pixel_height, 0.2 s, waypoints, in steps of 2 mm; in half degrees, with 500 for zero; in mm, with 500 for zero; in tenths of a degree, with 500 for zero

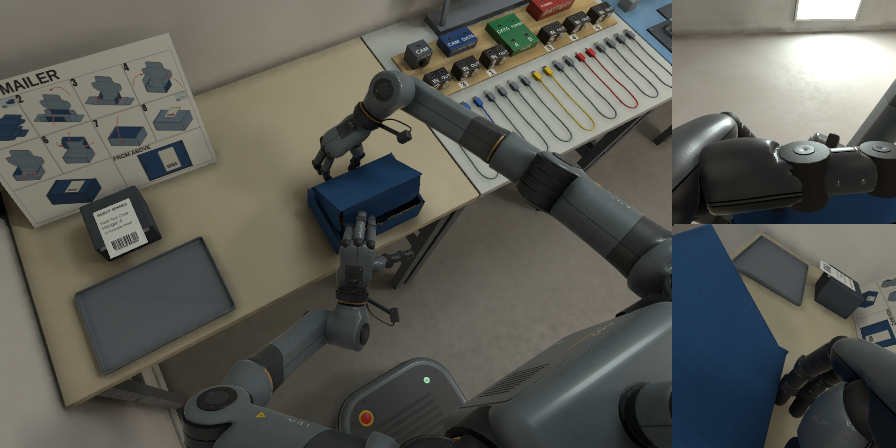R 69 867 540, 2 100 -9, -94 -2 -35, 42, tips 17 17 124, 26 76 125, 6 76 125, -13 40 66. L 122 813 387, 15 17 97, 11 98 -19, 37, tips 107 1 81, 24 -48 123, 6 -56 126, -14 -43 56. Base. Camera 1791, 6 90 42, 100 -7 0

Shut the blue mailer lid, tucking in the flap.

R338169462500500500499t502501500i500501500r500500500 L366223483486498493482t516483469i500500500m500502500r500500500 B500500500
